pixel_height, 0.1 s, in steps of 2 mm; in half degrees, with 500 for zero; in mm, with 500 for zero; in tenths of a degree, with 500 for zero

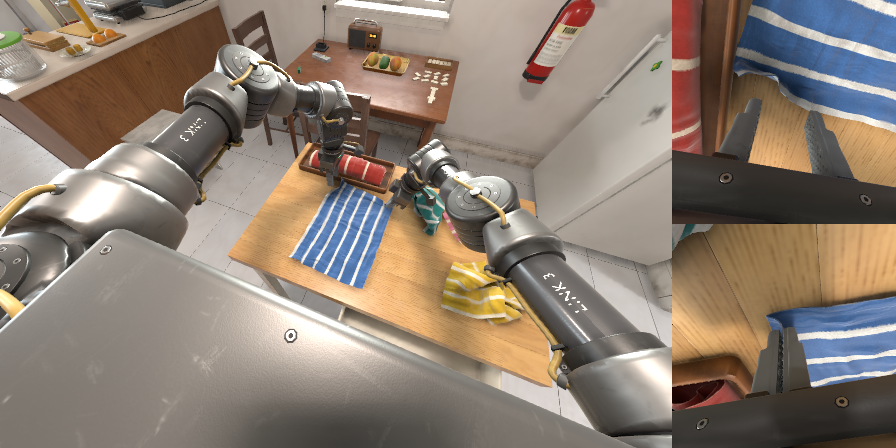R 197 652 501, -27 95 14, -37 3 -93, 2. L -11 595 577, 0 100 1, -34 1 -94, 42. Base. Camera 1519, 0 84 54, 100 0 0

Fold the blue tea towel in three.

R389203433500500500498 L333175465500480500497 B500500500
